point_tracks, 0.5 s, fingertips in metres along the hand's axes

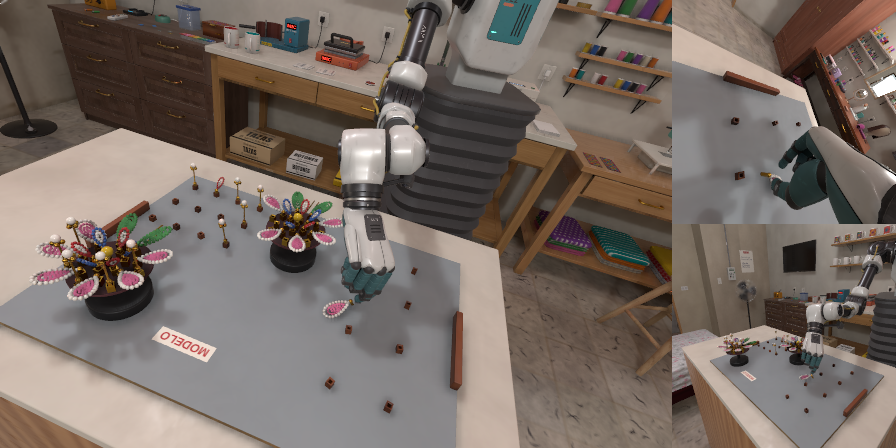R 32 108 565, -35 79 50, 45 61 -65, 6, tips 15 31 124, 16 62 125, 7 43 74, -10 40 66, -21 39 59. Base. Camera 475, 16 -78 -60
0: (385.1, 232.2, 0.504)
1: (350.3, 282.5, 0.573)
2: (358.1, 294.3, 0.556)
3 thumb: (0.015, 0.031, 0.124)
4 index: (0.016, 0.062, 0.125)
5 middle: (0.007, 0.043, 0.074)
6 ring: (-0.010, 0.040, 0.066)
7 little: (-0.021, 0.039, 0.059)
base: (0.000, 0.000, 0.000)

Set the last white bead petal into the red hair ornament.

0: (370.9, 242.2, 0.493)
1: (347.5, 287.0, 0.577)
2: (355.1, 299.4, 0.561)
